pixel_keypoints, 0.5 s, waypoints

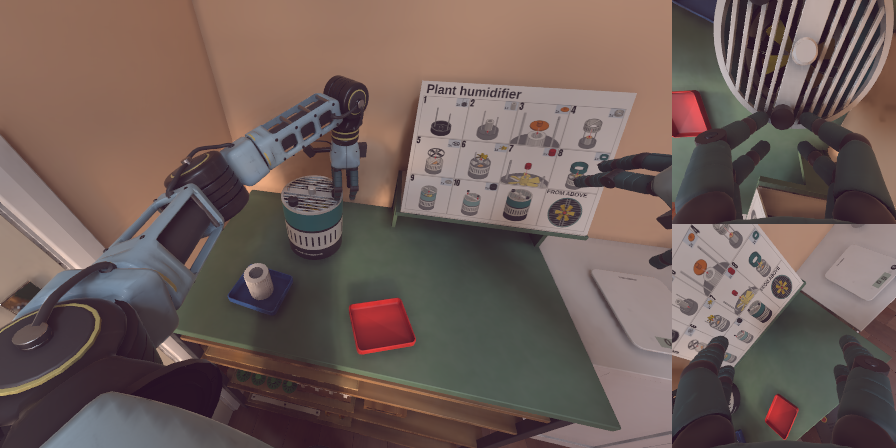R 393 -16 349, 24 14 96, 52 82 -25, 112, tips 19 -66 131, 19 66 131, -19 66 131, -19 -66 131. L 19 -87 666, 0 72 70, -9 -69 71, 31, tips 18 24 131, 19 -24 131, -19 -24 131, -19 24 131. Base. Head 32 44. Camera 1416, 0 -72 -69

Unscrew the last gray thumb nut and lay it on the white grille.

Rt500500500i500500500m500500500r500500500 L504388478514449466492459494t500500500i500499500m500500500r500500500 B500500500 E499500
